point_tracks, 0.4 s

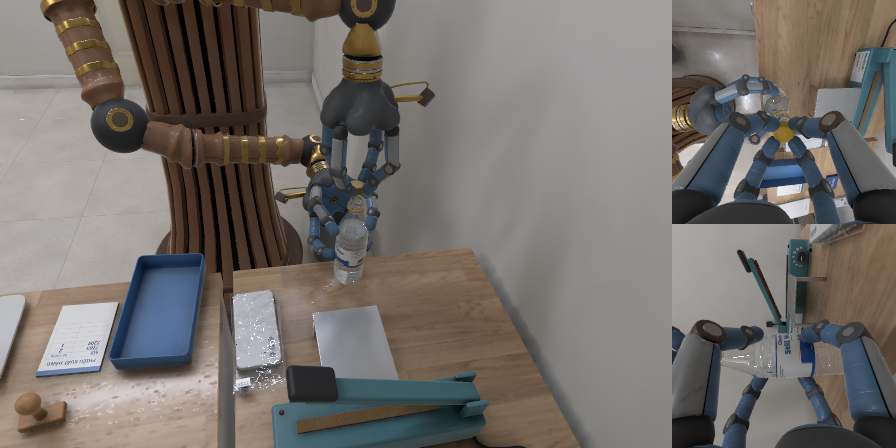R 28 28 830, 30 73 -62, 62 35 71, 80, tips 0 -52 178, 49 -2 178, -3 47 178, -50 1 179. L 36 -73 720, -1 82 57, 84 32 -44, 25, tips 0 22 178, 22 0 178, 0 -22 178, -22 0 178. Camera 703, 6 -71 -70
0: (331.2, 196.2, 0.905)
1: (333.4, 228.6, 0.795)
2: (362.7, 244.7, 0.865)
3: (0.000, -0.052, 0.178)
4: (0.049, -0.002, 0.178)
5: (-0.003, 0.047, 0.178)
6: (-0.050, 0.001, 0.179)
10: (359.0, 114.4, 0.652)
11: (366.9, 184.6, 0.711)
12: (345.0, 177.5, 0.730)
13: (0.000, 0.022, 0.178)
14: (0.022, 0.000, 0.178)
15: (0.000, -0.022, 0.178)
16: (-0.022, 0.000, 0.178)

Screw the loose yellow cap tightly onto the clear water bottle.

0: (331.2, 196.5, 0.905)
1: (335.7, 230.1, 0.801)
2: (360.7, 243.8, 0.861)
3: (0.000, -0.038, 0.174)
4: (0.026, 0.003, 0.170)
5: (0.004, 0.026, 0.171)
6: (-0.024, -0.004, 0.170)
10: (355.7, 123.9, 0.673)
11: (361.8, 191.8, 0.728)
12: (347.6, 187.8, 0.742)
13: (0.000, 0.001, 0.166)
14: (-0.009, -0.001, 0.159)
15: (0.000, 0.008, 0.158)
16: (0.007, 0.002, 0.160)
